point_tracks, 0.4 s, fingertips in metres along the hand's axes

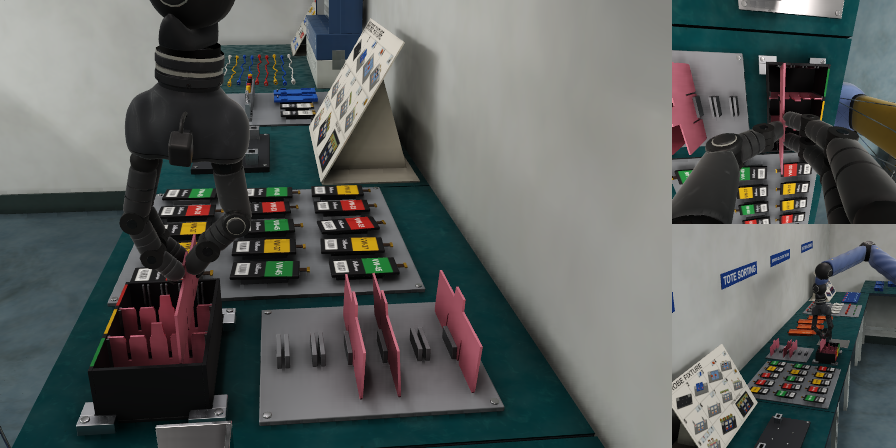R -152 32 664, -12 89 43, -99 -9 -10, 0, tips 0 -10 176, 15 8 178, -15 9 177. Camera 416, 0 -92 -39
0: (187.0, 142.1, 0.612)
1: (194.3, 255.7, 0.665)
2: (174.1, 254.1, 0.663)
3 thumb: (0.000, -0.010, 0.176)
4 index: (0.015, 0.008, 0.178)
5 middle: (-0.015, 0.009, 0.177)

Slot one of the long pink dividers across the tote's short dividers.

0: (187.4, 147.4, 0.613)
1: (194.4, 261.6, 0.664)
2: (174.3, 260.0, 0.662)
3 thumb: (0.000, 0.008, 0.167)
4 index: (0.015, -0.006, 0.171)
5 middle: (-0.015, -0.003, 0.171)
